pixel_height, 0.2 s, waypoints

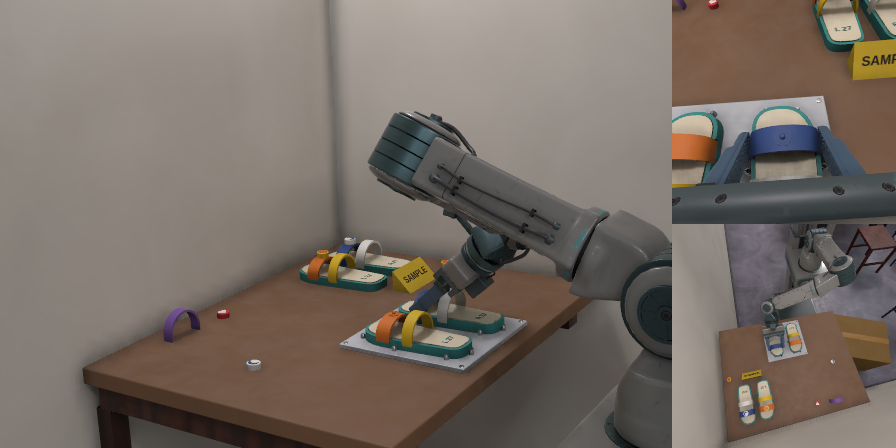R 125 629 1730, -60 70 39, 54 0 84, 70. Base. Camera 665, -1 27 96, 100 5 0

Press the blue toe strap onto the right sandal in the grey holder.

R429302033500500500490 B500500500
